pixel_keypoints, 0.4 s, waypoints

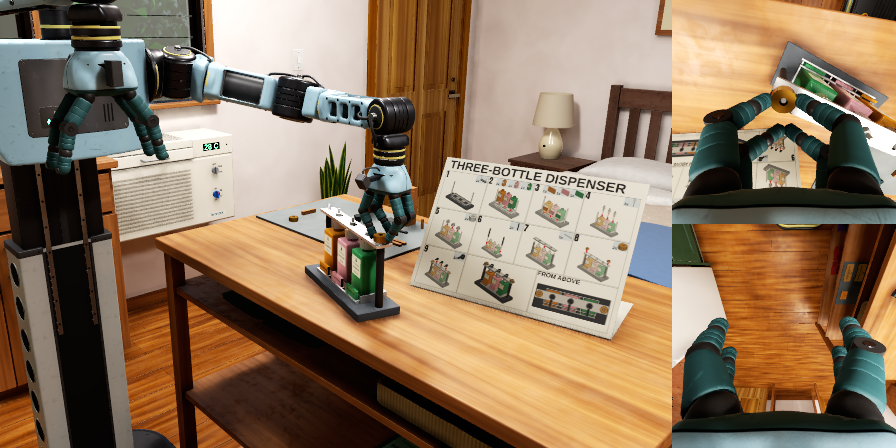R -300 -92 816, -1 95 31, 74 -20 64, 112, tips 19 -66 131, 19 66 131, -19 66 131, -19 -66 131. L 97 14 1187, -1 95 30, -76 -21 62, 20, tips 19 18 131, 19 -19 131, -19 -6 127, -19 7 127. Base. Camera 548, 1 -95 -31

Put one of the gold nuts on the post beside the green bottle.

R264256500 L551418500538505504561515496t500507500i500493500m500485503r500513503 B500500500
